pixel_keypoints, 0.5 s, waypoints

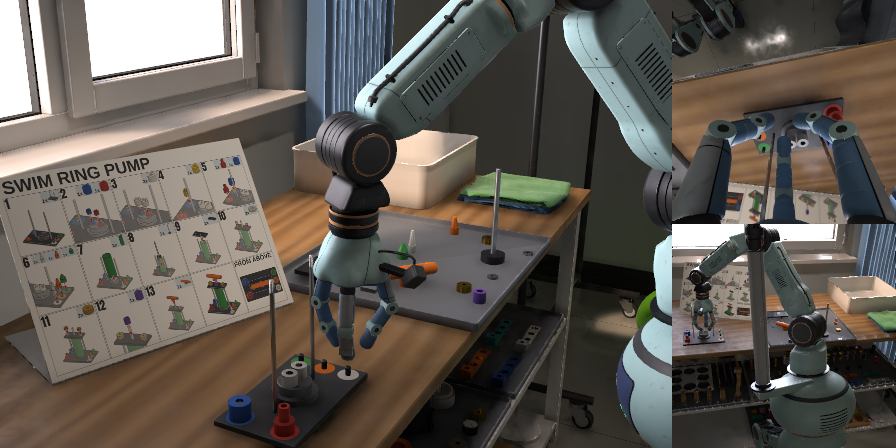R 18 147 992, -2 94 35, -93 11 -34, 25, tips 0 -21 146, 18 10 146, -18 10 146. Base. Camera 565, 0 -95 -32

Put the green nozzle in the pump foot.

R558475668569586657544592662i500500500m500500500
